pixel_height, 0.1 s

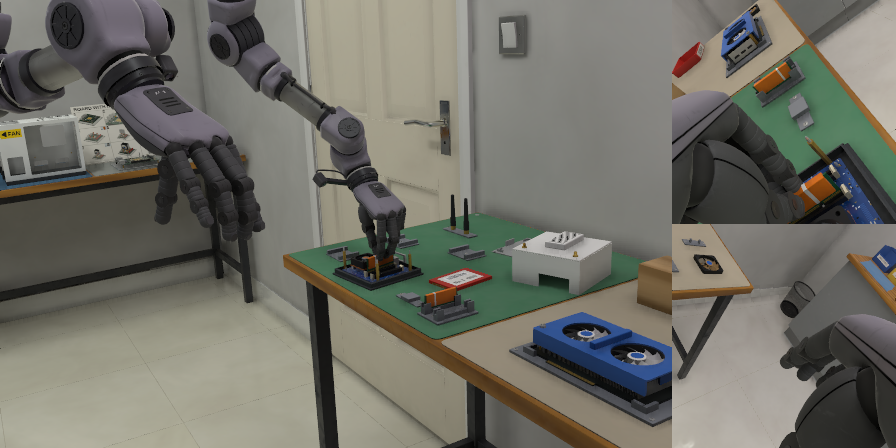R -146 173 693, 0 100 0, 85 0 -53, 96, tips 15 -12 123, 26 105 124, 5 106 125, -16 106 122, -40 102 103. L 57 422 1324, 2 100 -6, -54 6 84, 0, tips 16 -40 124, 21 -54 126, 5 -53 125, -12 -43 55, -28 -40 51. Base. Camera 475, -2 26 96, 100 7 0

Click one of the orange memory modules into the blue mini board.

R203217303t500500500 L378253048500500500500t506465480i498523489m500518489r500500500l500500500 B500500500
